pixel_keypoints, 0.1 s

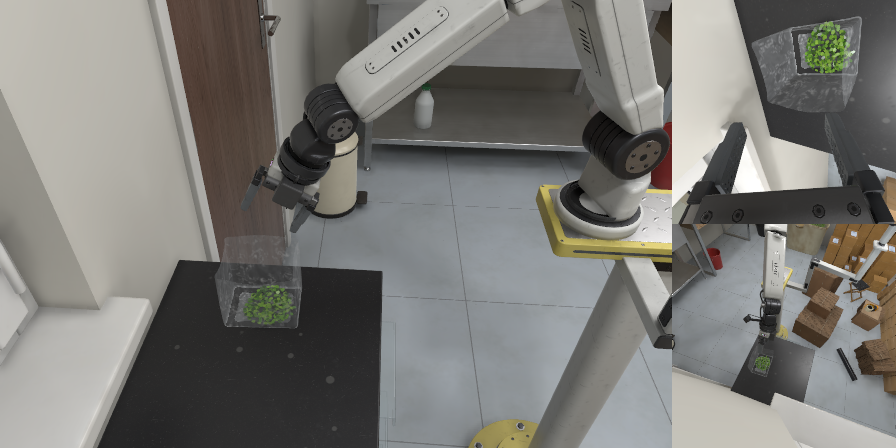R -93 -16 777, -46 64 62, 88 41 24, 68. Camera 712, -1 -76 -65

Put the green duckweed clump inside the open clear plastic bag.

done
